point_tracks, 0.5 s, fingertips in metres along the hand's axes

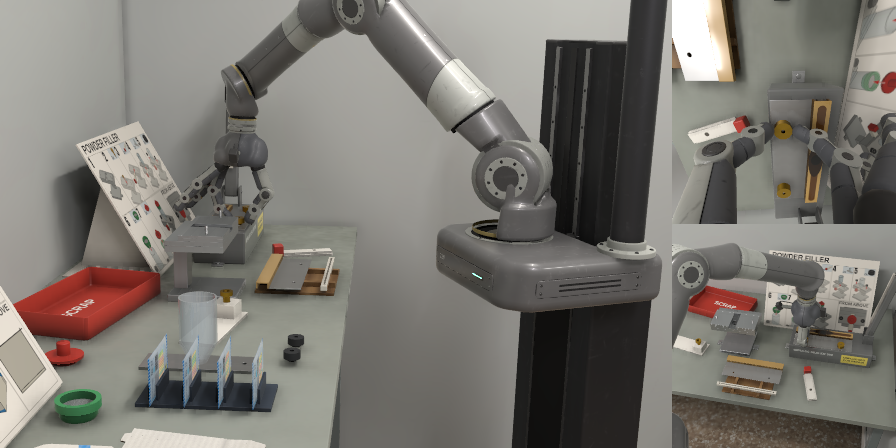R -209 -24 1872, -7 97 22, -99 -9 10, 25, tips 0 -26 176, 30 122 159, 0 22 178, -30 117 163. Base. Camera 493, 2 -98 -22
0: (240.0, 156.3, 1.845)
1: (247.8, 212.8, 1.870)
2: (227.3, 210.9, 1.874)
3 thumb: (0.000, -0.026, 0.176)
4 index: (0.030, 0.122, 0.159)
5 middle: (0.000, 0.022, 0.178)
6 ring: (-0.030, 0.117, 0.163)
base: (0.000, 0.000, 0.000)

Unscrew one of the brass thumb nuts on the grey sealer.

0: (240.1, 157.0, 1.849)
1: (243.1, 212.7, 1.877)
2: (232.2, 212.6, 1.870)
3 thumb: (0.000, -0.010, 0.171)
4 index: (0.030, 0.115, 0.165)
5 middle: (0.000, 0.000, 0.169)
6 ring: (-0.030, 0.112, 0.167)
